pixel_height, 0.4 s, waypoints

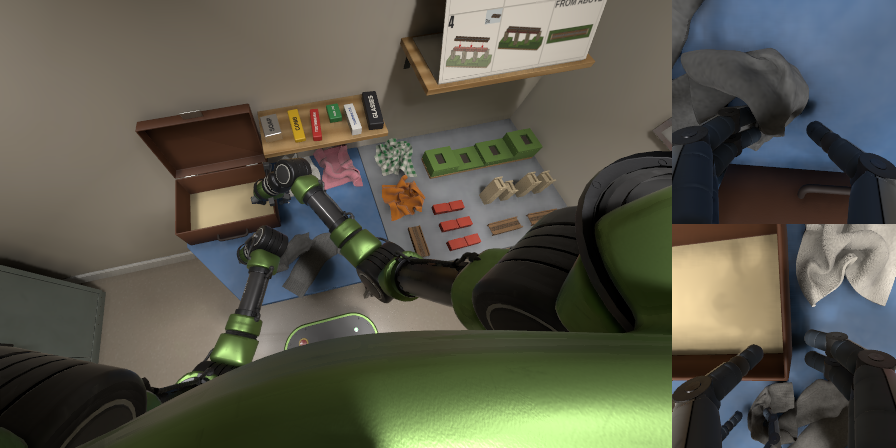R -211 807 450, -15 96 24, 96 8 27, 39, tips 0 -29 146, 12 28 146, -12 27 147. L -253 903 282, -5 98 20, -97 0 -24, 43, tips 0 31 145, 12 -30 147, -12 -29 147. Base. Camera 939, 0 91 41, 100 0 0

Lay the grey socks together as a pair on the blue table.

R299202135514459477499t500501500i500500500m500499500 L247257107509483476510t500505500i500495500m500495500
